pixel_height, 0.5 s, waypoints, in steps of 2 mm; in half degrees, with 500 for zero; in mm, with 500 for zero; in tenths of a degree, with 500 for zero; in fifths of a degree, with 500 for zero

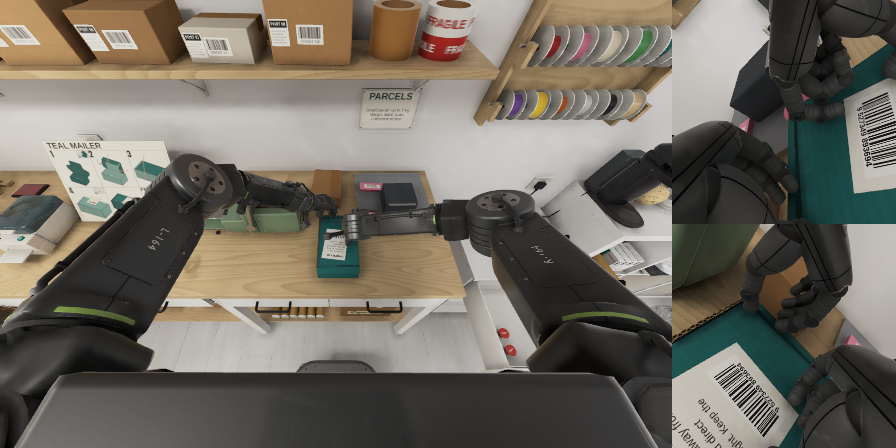R 34 649 412, 0 100 -5, -7 5 100, 21, tips 13 16 90, 13 64 91, 5 36 63, -8 33 55, -18 33 50. L -32 636 486, 1 99 16, -90 7 -42, 20, tips 13 -23 105, 18 -55 105, 3 -55 105, -11 -56 103, -23 -58 92. Base. Head 0 54. Camera 1584, 0 81 58, 100 0 0

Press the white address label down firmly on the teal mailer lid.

R345236467500500500499t500501500i500497500m500500500r500500500l500500500 L326216472499500501501t500500500i500499501m500500500r500500500l500500500 B500500500
